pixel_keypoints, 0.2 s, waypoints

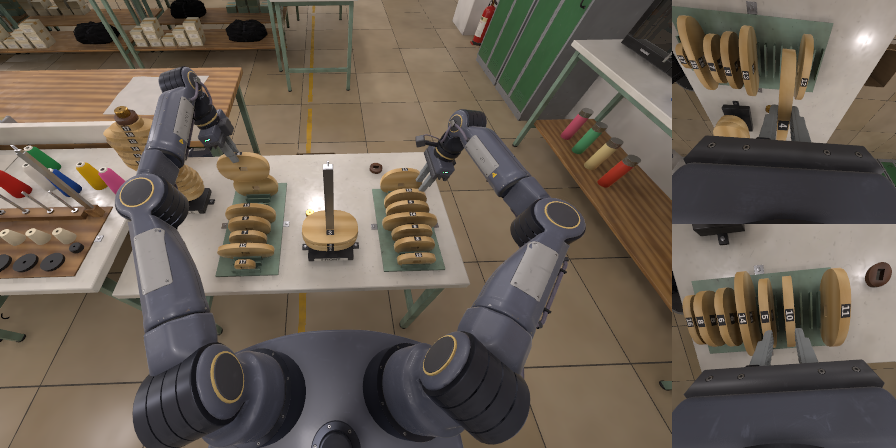R 276 -131 850, -26 55 80, -3 -83 56, 31. L -307 -207 801, 26 53 81, -3 -83 56, 17. Base. Camera 788, 0 -56 -83

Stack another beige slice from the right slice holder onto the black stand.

R606396501 L373347501400394495399400506 B498500500
